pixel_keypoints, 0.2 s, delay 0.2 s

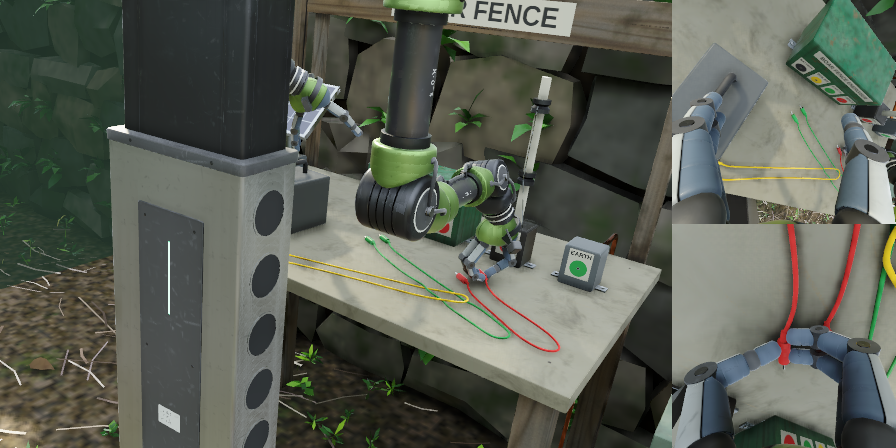R 310 116 1338, -20 90 40, -93 -5 -37, 5, tips 0 -11 127, 12 10 130, -12 11 130. L -23 -199 1448, 31 69 65, 95 -16 -28, 126, tips 0 75 145, 12 -74 147, -12 -74 147. Base. Camera 552, 9 -93 -35

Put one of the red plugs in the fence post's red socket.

R672490492650562494643560497t500508496i500493496m500492496 L472305500 B500500500
